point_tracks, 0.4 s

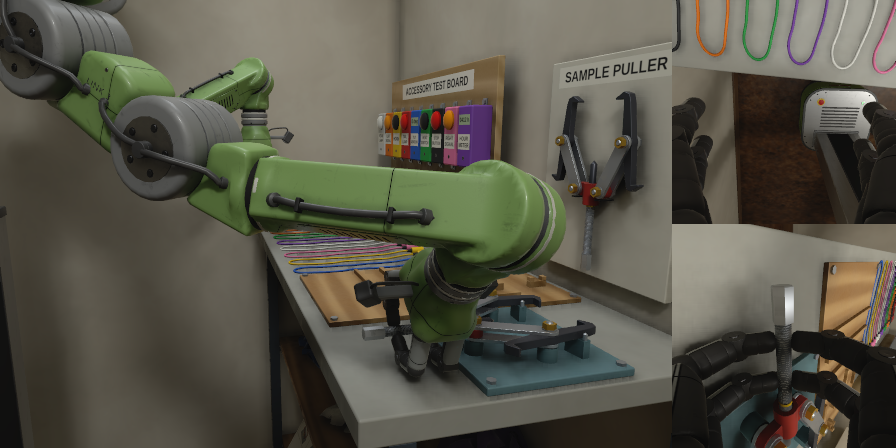R 86 129 607, -16 53 83, -16 -85 51, 8, tips 19 -12 130, 18 12 130, -18 12 131, -18 -12 130. L -186 -79 1199, 1 98 18, 31 17 -94, 126, tips 18 74 147, 18 -74 147, -18 -74 147, -18 74 147. Base. Camera 259, -1 -98 -18
0: (441.7, 288.9, 0.507)
1: (410.3, 343.1, 0.600)
2: (404.7, 320.6, 0.614)
3: (0.019, -0.012, 0.130)
4: (0.018, 0.012, 0.130)
5: (-0.018, 0.012, 0.131)
6: (-0.018, -0.012, 0.130)
10: (254.1, 137.6, 1.177)
11: (261.3, 193.1, 1.131)
12: (251.0, 186.2, 1.268)
13: (0.018, 0.074, 0.147)
14: (0.018, -0.074, 0.147)
15: (-0.018, -0.074, 0.147)
16: (-0.018, 0.074, 0.147)
base: (0.000, 0.000, 0.000)

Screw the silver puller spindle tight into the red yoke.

0: (429.4, 256.9, 0.536)
1: (413.6, 347.6, 0.590)
2: (404.2, 326.5, 0.617)
3: (0.019, -0.014, 0.129)
4: (0.018, 0.014, 0.130)
5: (-0.018, 0.014, 0.130)
6: (-0.018, -0.014, 0.129)
10: (254.1, 137.4, 1.176)
11: (261.3, 193.0, 1.130)
12: (251.0, 186.1, 1.267)
